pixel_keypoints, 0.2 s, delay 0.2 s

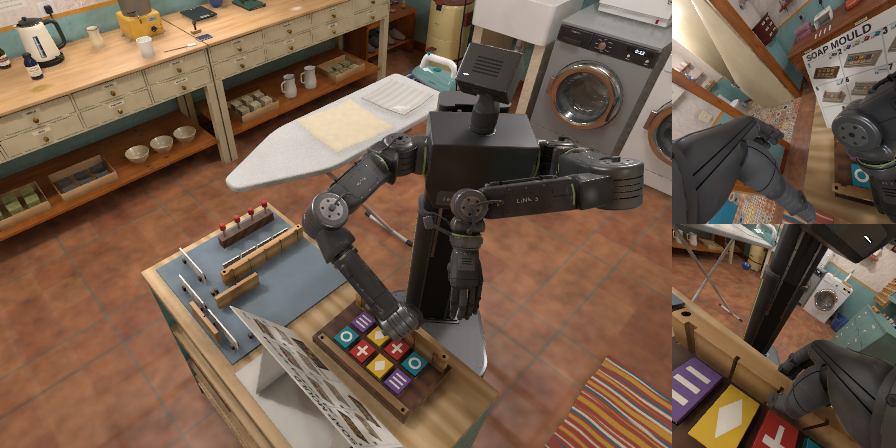R 172 273 1215, -15 62 77, 69 -50 53, 14, tips 14 24 104, 20 51 105, 6 51 105, -9 36 47, -19 35 43. L 253 155 976, 2 72 70, 9 -70 71, 81, tips 13 10 103, 18 -89 104, 3 -90 105, -11 -90 102, -24 -88 86. Base. Camera 1936, -2 -72 -70

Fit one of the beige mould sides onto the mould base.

R576615495561651498566644492t501520493i498488495m499494498r500500500l500500500 L625550500 B500500500
